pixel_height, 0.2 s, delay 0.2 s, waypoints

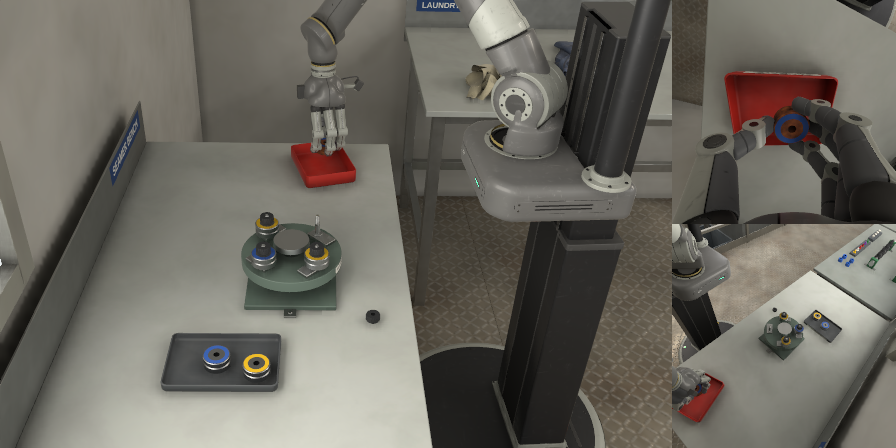R -14 868 1628, 2 100 -8, 28 -8 -96, 41, tips 0 -24 174, 30 18 177, 0 40 178, -30 18 176. Camera 949, 1 57 82, 100 -2 0

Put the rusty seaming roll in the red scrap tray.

R323147061500500500485t500524490i500492497m500479495r500493497
